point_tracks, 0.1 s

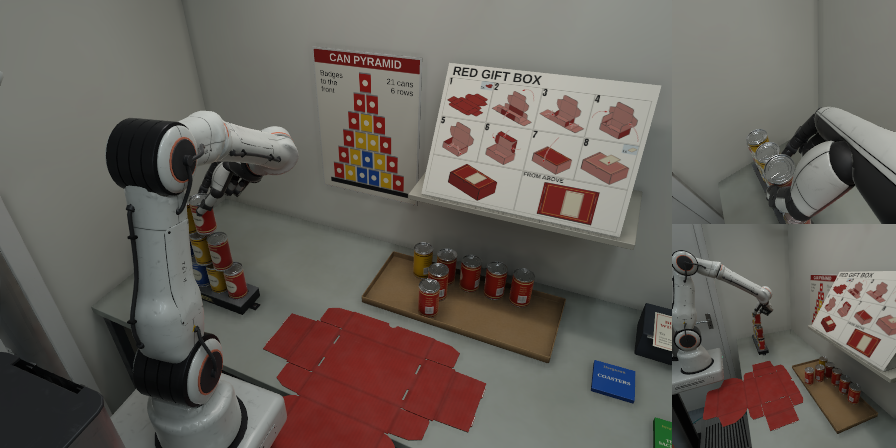R -332 -56 1304, -62 71 33, -21 -55 81, 28, tips 21 33 176, 21 101 178, 9 64 89, -14 61 79, -31 59 72. Base. Camera 1011, -6 -81 -58
0: (228.0, 164.2, 1.265)
1: (201.4, 205.5, 1.285)
2: (201.3, 195.5, 1.324)
3: (0.021, 0.033, 0.176)
4: (0.021, 0.101, 0.178)
5: (0.009, 0.064, 0.089)
6: (-0.014, 0.061, 0.079)
7: (-0.031, 0.059, 0.072)
base: (0.000, 0.000, 0.000)

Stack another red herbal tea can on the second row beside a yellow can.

0: (227.6, 165.6, 1.270)
1: (201.1, 205.1, 1.296)
2: (201.0, 198.3, 1.322)
3: (0.023, 0.058, 0.170)
4: (0.024, 0.076, 0.172)
6: (-0.014, 0.060, 0.079)
7: (-0.030, 0.059, 0.073)
